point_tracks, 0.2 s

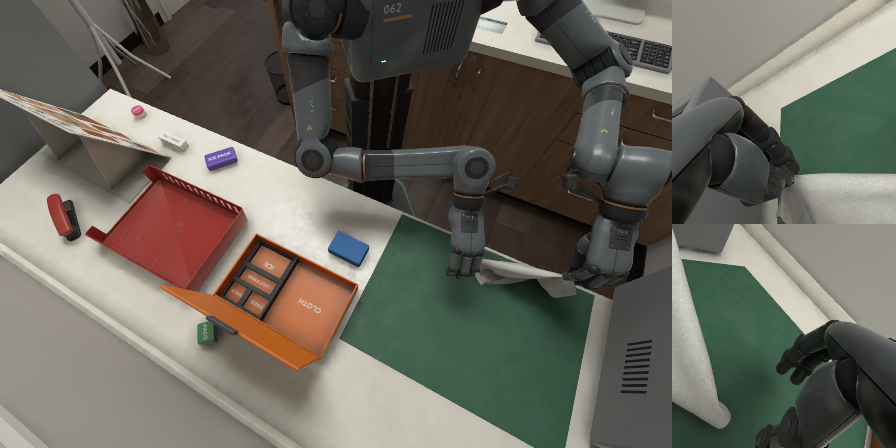R 295 79 746, 5 57 82, -10 82 -56, 56, tips 17 11 124, 27 83 125, 6 83 125, -16 84 121. L 474 99 642, 3 54 84, 19 -83 53, 0, tips 16 -47 121, 24 -52 125, 6 -51 123, -13 -47 121. Base. Camera 800, -5 -45 -89
0: (477.2, 227.9, 0.647)
1: (459.4, 242.7, 0.767)
2: (463.3, 271.4, 0.724)
3: (0.017, 0.011, 0.124)
4: (0.027, 0.083, 0.125)
5: (0.006, 0.083, 0.125)
6: (-0.016, 0.084, 0.121)
10: (613.4, 242.8, 0.541)
11: (570.4, 267.6, 0.647)
12: (572.3, 276.7, 0.637)
13: (0.016, -0.047, 0.121)
14: (0.024, -0.052, 0.125)
15: (0.006, -0.051, 0.123)
16: (-0.013, -0.047, 0.121)
base: (0.000, 0.000, 0.000)

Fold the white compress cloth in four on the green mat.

0: (477.3, 227.3, 0.647)
1: (459.4, 242.3, 0.767)
2: (463.3, 271.0, 0.724)
3: (0.016, 0.011, 0.124)
10: (613.5, 241.7, 0.541)
11: (570.5, 266.9, 0.647)
12: (572.5, 276.0, 0.636)
13: (0.022, -0.076, 0.104)
14: (0.022, -0.031, 0.114)
15: (0.006, -0.043, 0.119)
